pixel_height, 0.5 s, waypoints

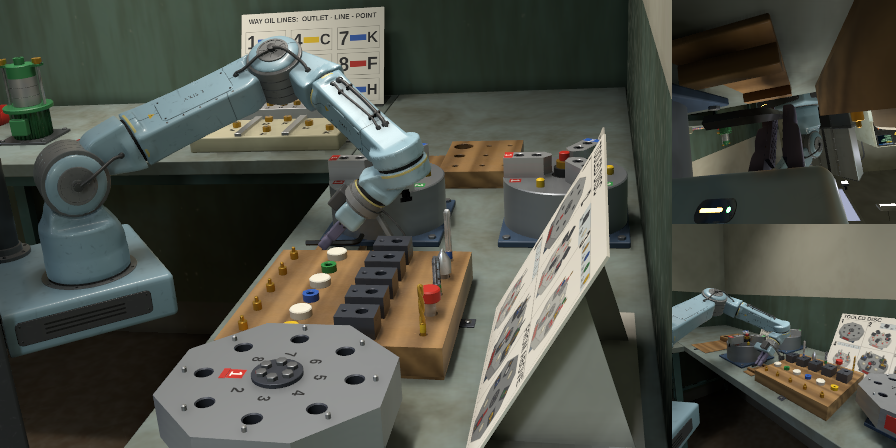R -68 582 1503, -68 72 16, -23 0 -97, 8. Base. Camera 622, -3 35 94, 100 9 0

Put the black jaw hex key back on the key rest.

R326245031500500500492 B500500500
